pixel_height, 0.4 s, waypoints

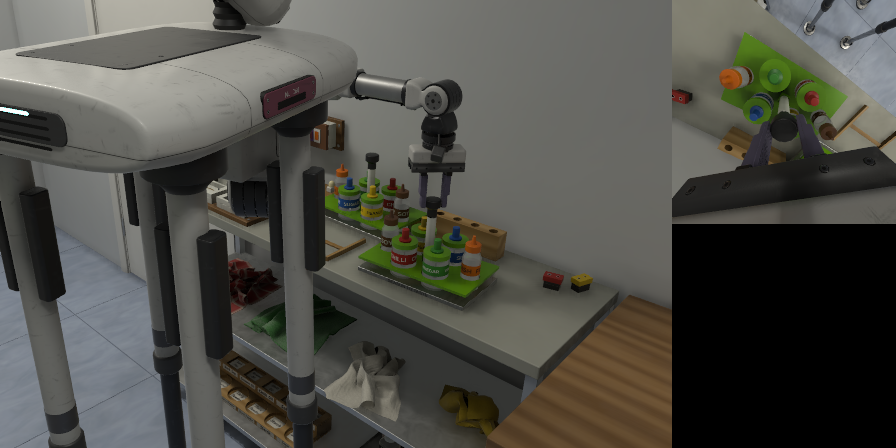R 218 524 1264, 0 100 0, -100 0 -8, 34. Base. Camera 709, 1 42 91, 100 -2 0

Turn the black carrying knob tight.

R432200185500599500466 B499500500
